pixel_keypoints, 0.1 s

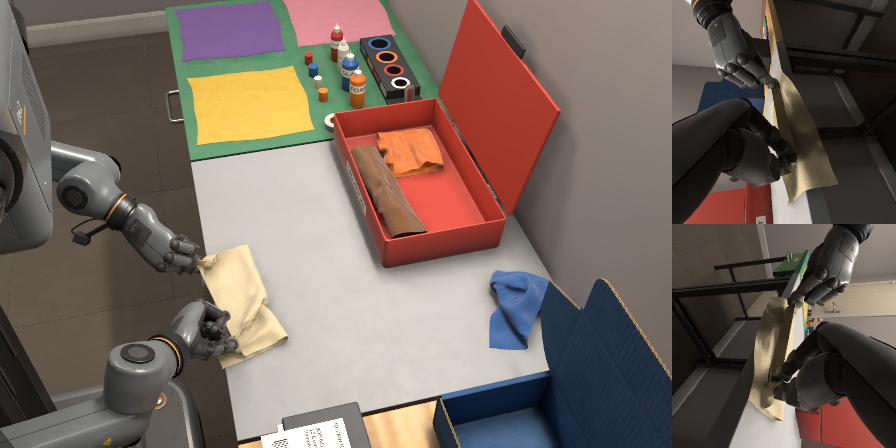R -171 185 1128, 67 30 68, -25 -77 59, 0, tips 15 42 123, 24 54 126, 6 45 63, -14 43 56. L -247 68 1247, 66 29 70, -49 -54 69, 0, tips 12 -45 122, 24 -52 125, 6 -45 64, -14 -43 56. Base. Camera 971, 1 -69 -72

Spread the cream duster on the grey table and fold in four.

R330650500394683500392666500t503510497i499485495m500500500r500500500 L301527502357550502361560502t506493498i499514495m500500500r500500500 B500500500
